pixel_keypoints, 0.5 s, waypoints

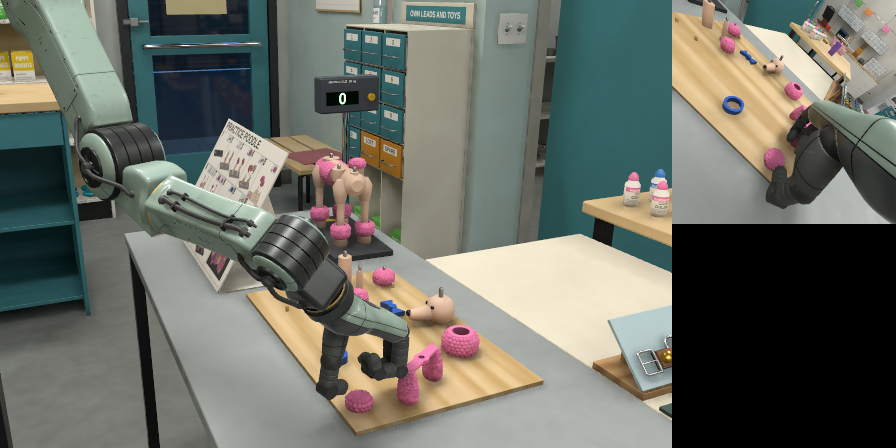R 35 224 938, -1 95 31, 81 -18 56, 29, tips 22 23 128, 22 90 130, 8 53 90, -13 49 80. Camera 1327, 0 -95 -32

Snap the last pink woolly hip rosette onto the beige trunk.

R525656512508783510539763513t500499500i500500500m500500500r500499499
